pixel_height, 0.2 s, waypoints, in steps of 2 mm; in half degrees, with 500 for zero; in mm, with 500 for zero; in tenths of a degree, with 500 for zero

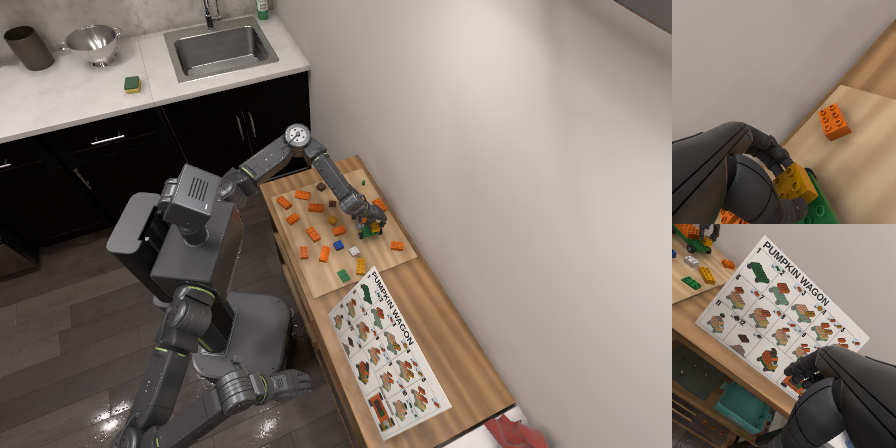R -104 1007 169, 0 100 0, 94 0 33, 81, tips 13 -10 103, 18 89 104, 3 90 105, -11 90 102, -24 88 86. L 178 1175 769, 4 100 1, -96 4 -27, 26, tips 13 -20 104, 20 -58 105, 5 -59 105, -8 -35 47, -18 -35 43. Base. Camera 2068, 2 83 55, 100 -2 0

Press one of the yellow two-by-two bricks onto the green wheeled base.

R286383531t500500500 L374225446500500500486t502481494i499511497m499508497r500500500l500499500 B500500500
